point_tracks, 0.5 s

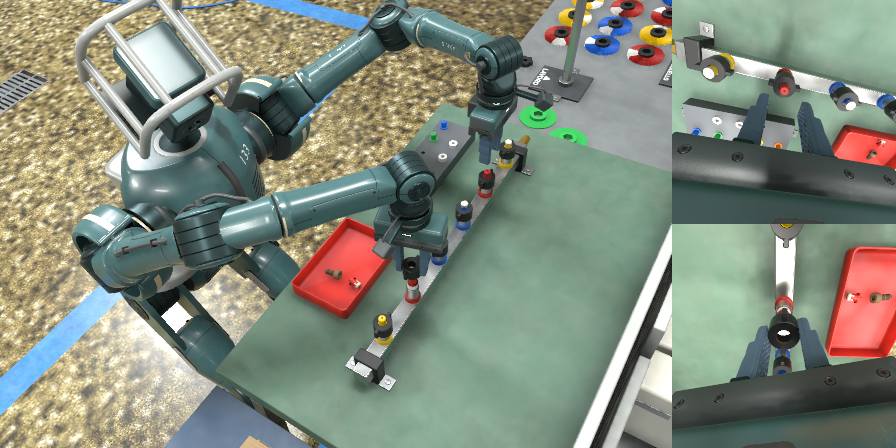R 130 71 1054, 11 67 74, -94 -18 30, 31. L 297 -141 1187, 11 66 74, -55 66 -51, 34. Base. Camera 986, -11 -66 -74
0: (409.7, 216.9, 0.966)
1: (425.6, 267.4, 1.046)
2: (396.4, 261.3, 1.062)
10: (494.0, 99.3, 1.098)
11: (482.8, 158.2, 1.173)
12: (494.7, 141.4, 1.201)
base: (0.000, 0.000, 0.000)

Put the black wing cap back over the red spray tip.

0: (410.3, 222.2, 0.975)
1: (417.1, 269.9, 1.060)
2: (405.8, 267.5, 1.066)
10: (493.8, 99.4, 1.098)
11: (482.8, 158.3, 1.173)
12: (494.7, 141.4, 1.200)
